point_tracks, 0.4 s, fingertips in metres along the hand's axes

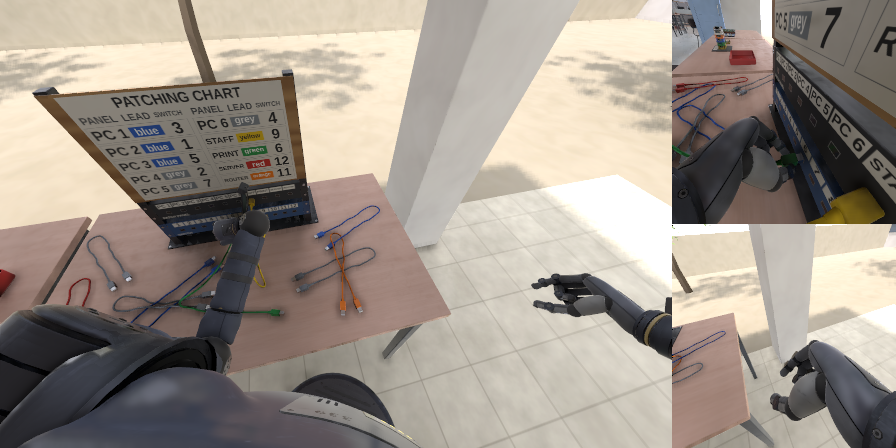R 443 153 485, -58 28 77, 45 -68 58, 17, tips 15 25 124, 15 69 126, 6 43 74, -10 40 66, -22 39 60. L -342 8 752, -15 2 99, 97 -18 15, 4, tips 15 -34 124, 16 -60 125, 6 -45 63, -10 -43 56, -22 -42 51. Base. Head 18 50. Camera 1461, 0 -65 -76
0: (627.1, 291.4, 0.393)
1: (540.4, 301.1, 0.475)
2: (538.9, 286.5, 0.496)
3 thumb: (0.015, 0.025, 0.124)
4 index: (0.015, 0.069, 0.126)
5 middle: (0.006, 0.043, 0.074)
6 ring: (-0.010, 0.040, 0.066)
7 little: (-0.022, 0.039, 0.060)
10: (220.4, 225.0, 0.633)
11: (236.7, 224.8, 0.754)
12: (229.3, 226.0, 0.750)
13 thumb: (0.015, -0.034, 0.124)
14 index: (0.016, -0.060, 0.125)
15 middle: (0.006, -0.045, 0.063)
16 ring: (-0.010, -0.043, 0.056)
17 little: (-0.022, -0.042, 0.051)
base: (0.000, 0.000, 0.000)
head: (0.318, 0.869)

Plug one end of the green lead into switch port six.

0: (627.2, 291.4, 0.393)
1: (540.4, 301.1, 0.475)
2: (539.0, 286.5, 0.496)
3 thumb: (0.015, 0.024, 0.124)
7 little: (-0.021, 0.039, 0.060)
10: (221.1, 222.4, 0.640)
11: (236.5, 222.7, 0.760)
12: (230.4, 223.7, 0.757)
13 thumb: (0.018, -0.046, 0.119)
14 index: (0.018, -0.047, 0.120)
16 ring: (-0.010, -0.044, 0.056)
17 little: (-0.021, -0.042, 0.051)
